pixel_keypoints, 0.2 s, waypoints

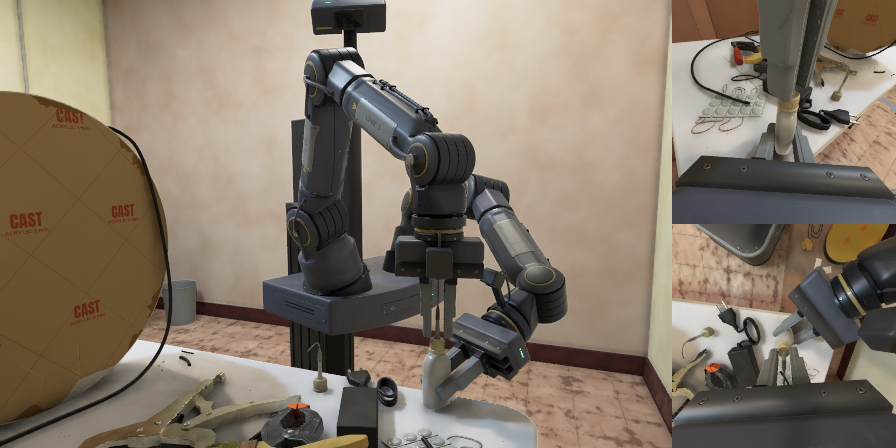R 137 139 619, 2 99 12, 98 1 -19, 16. L 139 222 630, -79 51 -33, -44 -10 89, 22. Camera 326, -2 -99 -12

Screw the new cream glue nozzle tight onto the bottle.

R601520500591656476608647523 L657662502591731498608747504
